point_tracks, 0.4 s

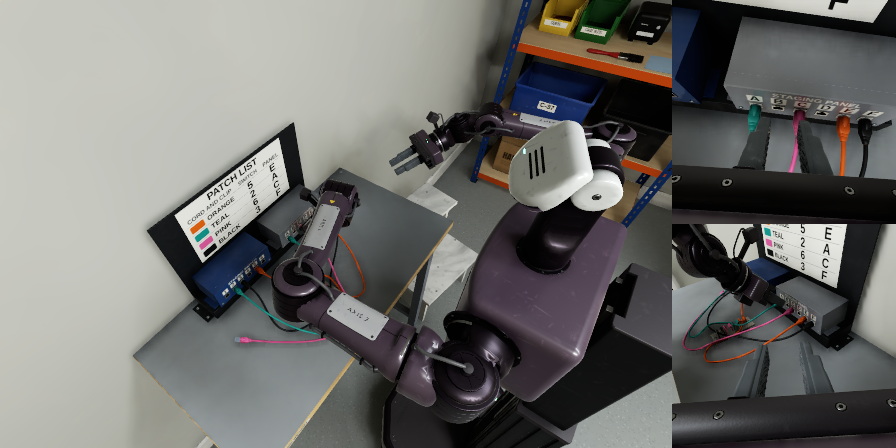R 176 -167 1086, -86 49 16, -30 -72 63, 30. L -94 8 1125, -51 19 84, 58 -65 50, 26. Base. Camera 965, -6 -64 -76
0: (432.5, 143.6, 1.067)
1: (399.0, 170.7, 1.070)
2: (392.1, 160.1, 1.102)
10: (322.9, 217.5, 1.024)
11: (308.5, 220.8, 1.136)
12: (298.9, 230.9, 1.113)
base: (0.000, 0.000, 0.000)

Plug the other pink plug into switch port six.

0: (432.2, 143.6, 1.066)
1: (398.6, 170.9, 1.070)
2: (391.8, 160.2, 1.101)
10: (312.4, 239.0, 0.957)
11: (294.5, 242.1, 1.064)
12: (285.4, 255.2, 1.036)
